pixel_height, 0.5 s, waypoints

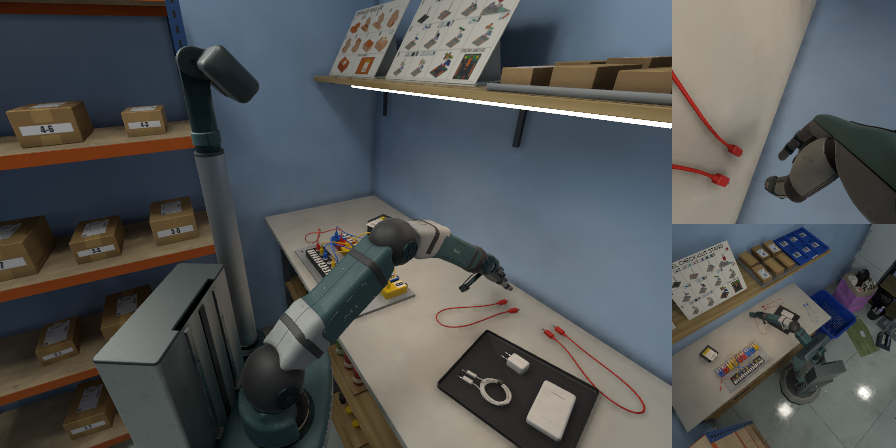R 524 652 859, 75 65 -13, 15 2 99, 16, tips 15 25 124, 16 69 125, 6 44 75. Base. Camera 742, -1 45 89, 100 3 0

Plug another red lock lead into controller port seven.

R502290054497497497499t500500500i500500500m500500500 B500500500
